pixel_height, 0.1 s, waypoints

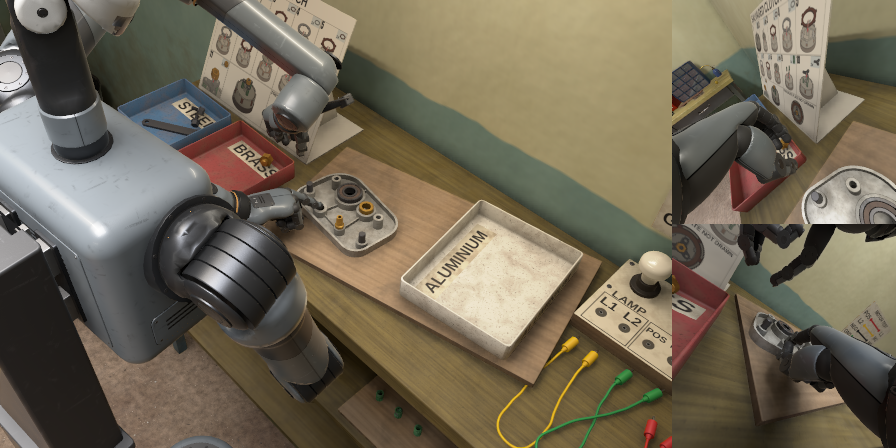R -68 954 914, 35 92 15, 85 -38 35, 0, tips 36 77 95, 30 113 121, 6 40 65, -13 37 59. L -64 852 1043, 11 99 13, 49 6 -87, 25, tips 17 -26 124, 25 -68 125, 6 -67 125, -13 -40 65. Camera 969, 1 72 70, 100 -2 0

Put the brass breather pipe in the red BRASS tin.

R290226015499500501501t500500501i500495498m500500500r500500500 L333158121501595516499t500499500i500500500m500500500r500500501
